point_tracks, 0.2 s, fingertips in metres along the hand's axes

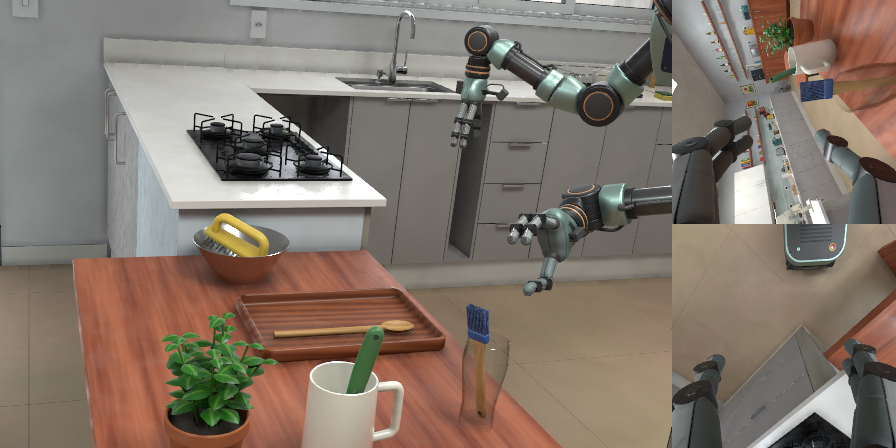R 326 -215 2105, -9 94 32, -44 25 -86, 126, tips 0 -75 146, 12 74 147, -12 74 147. L 298 61 1340, -60 39 -70, 23 92 31, 69, tips 0 43 146, 12 -43 147, -12 -42 147. Camera 721, 9 -94 -31
0: (474.1, 87.3, 2.067)
1: (476.1, 131.2, 2.168)
2: (457.9, 140.6, 2.042)
3 thumb: (0.000, -0.075, 0.146)
4 index: (0.012, 0.074, 0.147)
5 middle: (-0.012, 0.074, 0.147)
10: (556.7, 232.1, 1.424)
11: (529.4, 287.7, 1.354)
12: (520.1, 236.2, 1.326)
13 thumb: (0.000, 0.043, 0.146)
14 index: (0.012, -0.043, 0.147)
15 middle: (-0.012, -0.042, 0.147)

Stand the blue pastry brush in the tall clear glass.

0: (474.2, 87.3, 2.067)
1: (476.1, 131.2, 2.168)
2: (457.8, 140.5, 2.042)
10: (567.6, 210.5, 1.438)
11: (541.2, 264.2, 1.367)
12: (532.3, 212.6, 1.340)
14 index: (0.012, -0.044, 0.147)
15 middle: (-0.012, -0.043, 0.147)
